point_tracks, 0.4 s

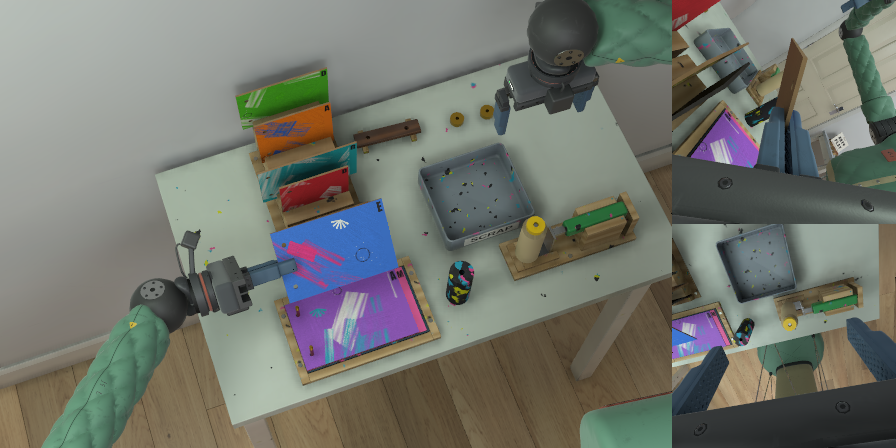R 293 -158 1535, 4 41 91, 95 -29 9, 110. L -75 64 1663, 94 -30 15, 24 29 -93, 2. Base. Camera 1708, -4 -41 -91
0: (551.2, 67.5, 1.425)
1: (496.4, 125.4, 1.529)
2: (581.3, 100.3, 1.541)
10: (213.0, 288.2, 1.646)
11: (288.4, 266.5, 1.653)
12: (285.6, 261.8, 1.674)
base: (0.000, 0.000, 0.000)

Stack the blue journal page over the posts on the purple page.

0: (551.3, 67.3, 1.426)
1: (496.4, 125.1, 1.530)
2: (581.3, 100.1, 1.542)
10: (218.1, 307.2, 1.658)
11: (292.4, 284.5, 1.670)
12: (290.6, 283.8, 1.689)
